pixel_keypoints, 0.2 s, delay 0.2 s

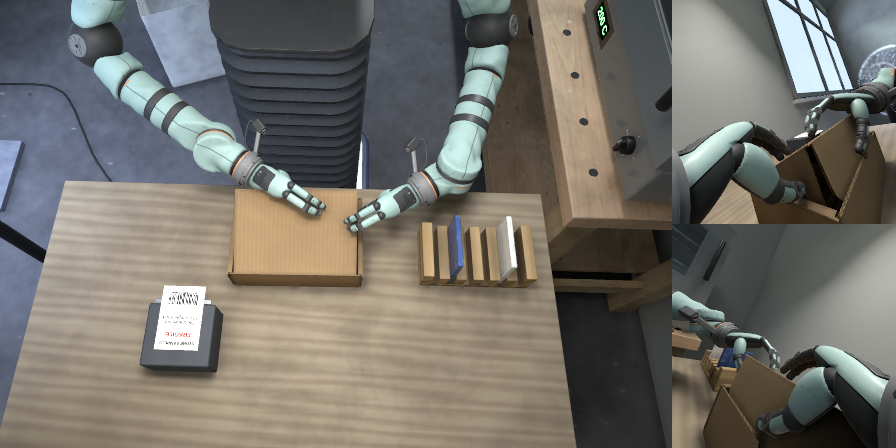R -46 -45 955, 74 39 55, 40 40 -82, 58, tips 12 5 104, 18 76 105, 4 75 105. L 38 -13 950, -75 32 58, 43 -43 79, 38, tips 11 -15 104, 18 -64 105, 4 -66 106. Camera 977, 1 -39 -92

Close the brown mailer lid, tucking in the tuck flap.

R419415526463445526478467523t499498500i500501500m500501500 L576453494528476497515498492t502502500i500498500m499500499
